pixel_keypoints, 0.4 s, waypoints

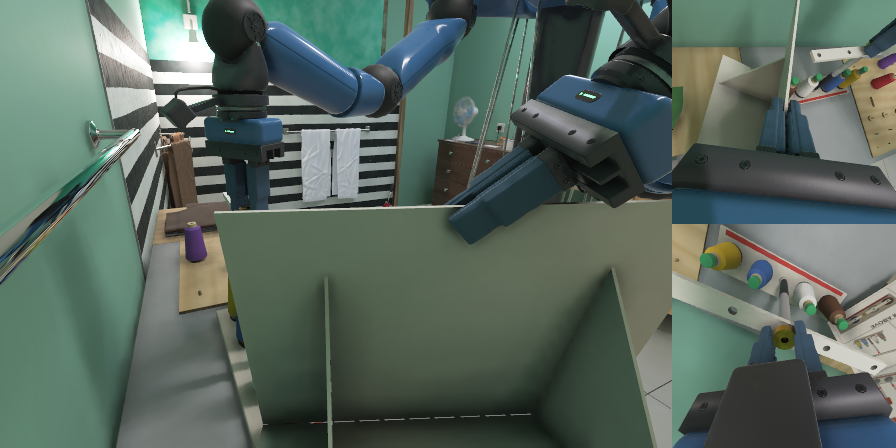R -124 -24 483, -2 93 36, 89 18 -42, 25. L 105 -5 269, -73 59 34, -3 -52 85, 7. Base. Camera 443, 2 -93 -36

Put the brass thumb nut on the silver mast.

R406346500397471503428480495 L781331497624480487634499509 B500500500
